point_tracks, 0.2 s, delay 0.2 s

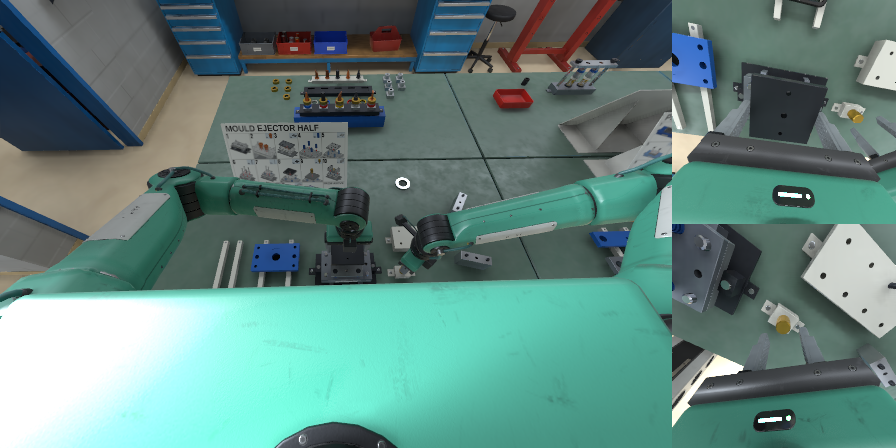R 224 124 686, 0 49 87, 71 -62 35, 44. L 33 69 649, 0 48 88, 100 -1 1, 94. Base. Head -2 61. Camera 750, 0 -48 -88
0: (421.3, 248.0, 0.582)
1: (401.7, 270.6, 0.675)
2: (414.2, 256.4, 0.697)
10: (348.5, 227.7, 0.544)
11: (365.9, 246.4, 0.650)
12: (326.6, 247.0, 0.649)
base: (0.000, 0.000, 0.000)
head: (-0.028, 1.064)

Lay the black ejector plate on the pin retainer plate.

0: (421.0, 248.2, 0.581)
1: (401.4, 270.8, 0.675)
2: (413.9, 256.5, 0.697)
10: (348.2, 228.5, 0.548)
11: (364.0, 246.9, 0.654)
12: (328.4, 247.5, 0.653)
